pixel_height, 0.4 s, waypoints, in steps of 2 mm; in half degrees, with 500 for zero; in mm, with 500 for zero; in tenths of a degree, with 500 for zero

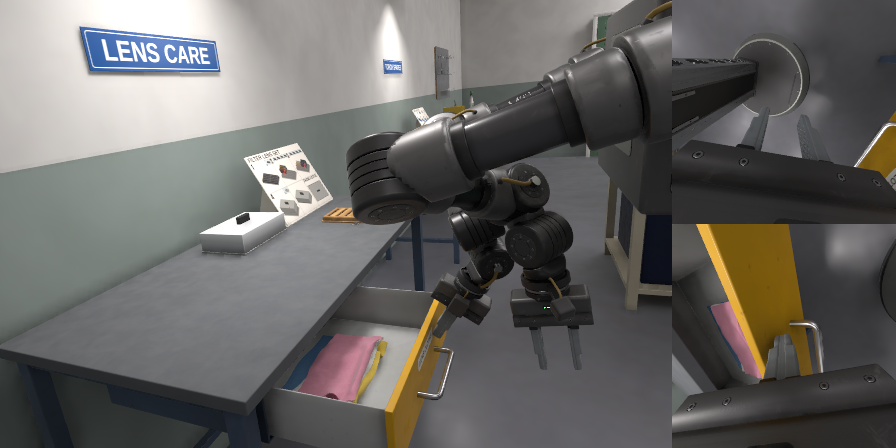R 173 507 852, -47 86 20, 79 51 -34, 0. L 318 444 623, 16 98 -7, -90 17 39, 39. Base. Camera 1288, -3 28 96, 99 10 0

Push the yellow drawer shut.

R413327391504501509500 L559359422 B500500500
